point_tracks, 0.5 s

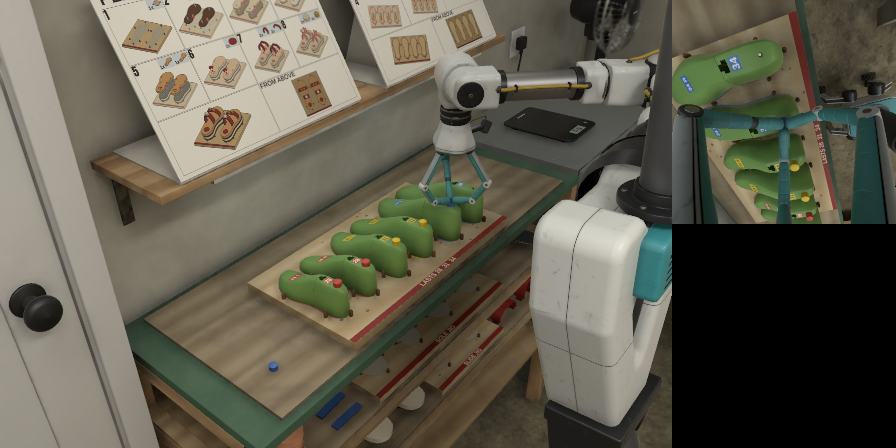R 239 -28 1342, 4 85 53, 2 53 -85, 4, tips 0 -7 167, 8 5 167, -8 5 167. Base. Camera 785, -5 -85 -53
0: (452.0, 157.9, 1.279)
1: (448.1, 206.7, 1.352)
2: (450.1, 212.6, 1.331)
3: (0.000, -0.007, 0.167)
4: (0.008, 0.005, 0.167)
5: (-0.008, 0.005, 0.167)
base: (0.000, 0.000, 0.000)

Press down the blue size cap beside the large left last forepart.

0: (451.7, 161.6, 1.282)
1: (448.0, 210.5, 1.354)
2: (449.7, 215.4, 1.337)
3: (0.000, -0.001, 0.166)
4: (0.003, 0.002, 0.166)
5: (-0.002, 0.002, 0.166)
